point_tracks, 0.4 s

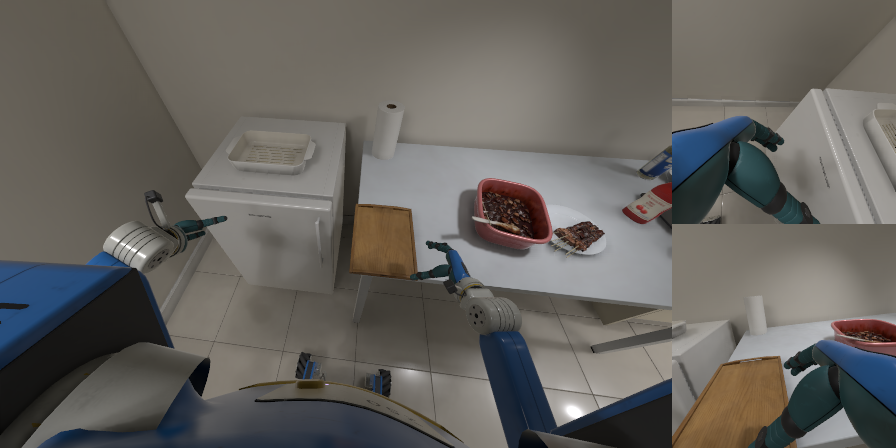R 246 103 658, -58 3 81, 55 -72 42, 96, tips 15 -12 123, 21 106 124, 4 106 125. L -337 3 621, 47 -26 84, 81 -26 -53, 96, tips 15 12 123, 21 -106 124, 4 -106 125. Base. Head 10 52. Camera 1460, 0 -61 -79
0: (465.8, 263.9, 0.560)
1: (413.5, 276.0, 0.633)
2: (429.6, 243.8, 0.683)
3: (0.015, -0.012, 0.123)
4: (0.021, 0.106, 0.124)
5: (0.004, 0.106, 0.125)
10: (159.4, 238.1, 0.519)
11: (221.0, 218.2, 0.590)
12: (198.3, 229.3, 0.651)
13: (0.015, 0.012, 0.123)
14: (0.021, -0.106, 0.124)
15: (0.004, -0.106, 0.125)
base: (0.000, 0.000, 0.000)
head: (0.183, 0.912)

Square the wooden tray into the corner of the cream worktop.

0: (466.0, 263.9, 0.561)
1: (413.7, 275.9, 0.634)
2: (429.7, 243.8, 0.683)
10: (225.9, 242.6, 0.595)
11: (277.7, 237.9, 0.657)
12: (253.2, 234.2, 0.726)
